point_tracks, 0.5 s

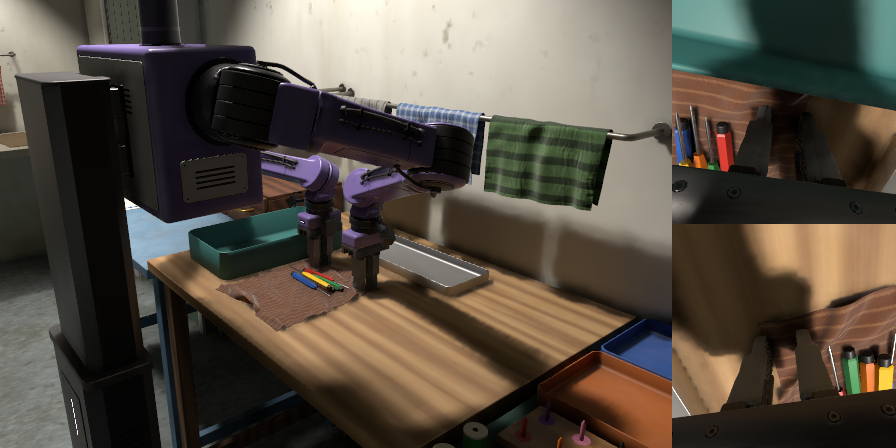R 64 126 1265, 1 95 32, -79 21 -58, 25. L -37 87 1384, 1 95 32, 79 -20 58, 25. Base. Camera 536, -1 -95 -32
0: (364.8, 229.0, 1.226)
1: (372.2, 278.3, 1.278)
2: (356.7, 283.7, 1.252)
10: (318.5, 211.6, 1.346)
11: (326.9, 257.4, 1.397)
12: (311.7, 261.8, 1.371)
base: (0.000, 0.000, 0.000)

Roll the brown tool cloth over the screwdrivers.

0: (363.2, 229.9, 1.225)
1: (369.2, 279.6, 1.274)
2: (356.7, 284.0, 1.253)
10: (317.1, 212.3, 1.345)
11: (324.3, 258.4, 1.394)
12: (311.8, 262.1, 1.373)
